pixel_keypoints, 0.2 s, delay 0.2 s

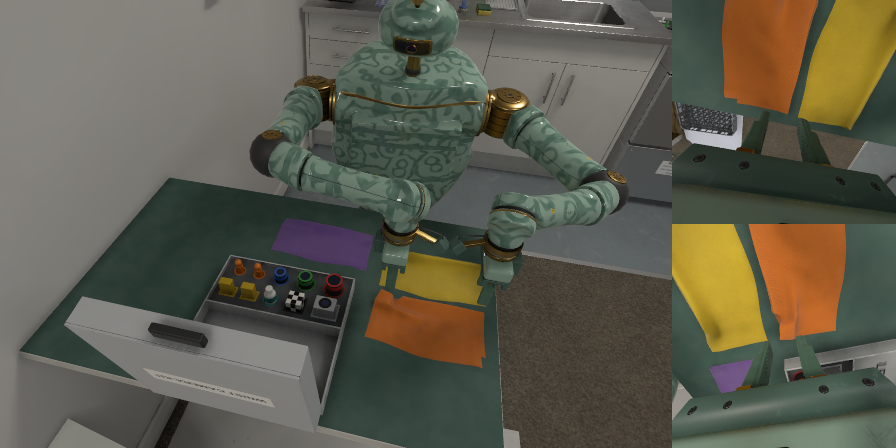R 121 109 906, -2 72 69, -22 67 -71, 34. L 307 138 877, -1 73 68, 23 -66 71, 40. Base. Camera 798, 1 -73 -69

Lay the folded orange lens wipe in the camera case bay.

R557535543552579534549603539 L652560541637600535637632536 B500500500
